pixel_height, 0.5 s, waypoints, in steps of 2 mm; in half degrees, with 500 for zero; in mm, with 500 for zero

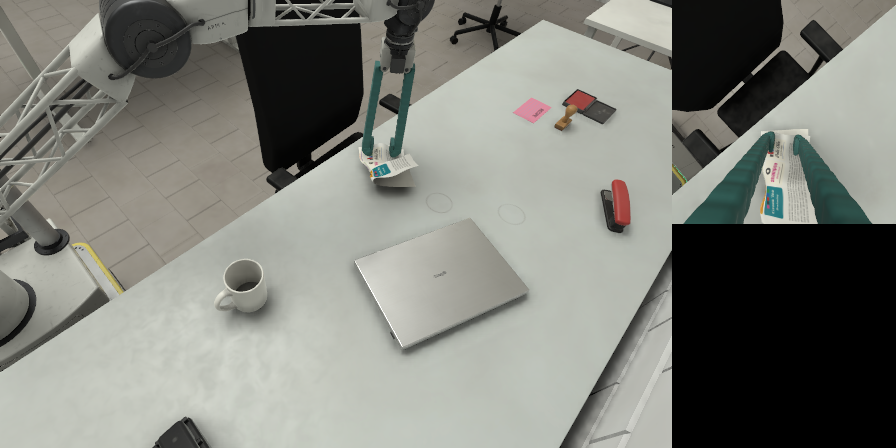R 160 759 869, 0 100 -1, 100 0 -5, 48. Camera 1535, 3 79 61, 100 -4 0

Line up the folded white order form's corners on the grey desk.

R390157386500572500499
